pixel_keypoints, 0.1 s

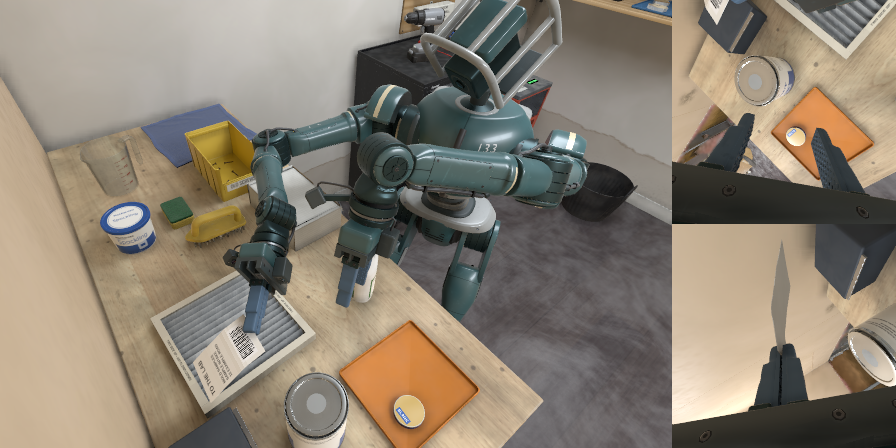R -132 160 599, -10 84 -53, 25 54 81, 0. L 26 98 597, -19 88 43, 40 -33 86, 60. Base. Camera 772, 3 -71 -70

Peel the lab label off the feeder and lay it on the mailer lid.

R429547503412643499418651505 L532487503523572502505607502 B475479455
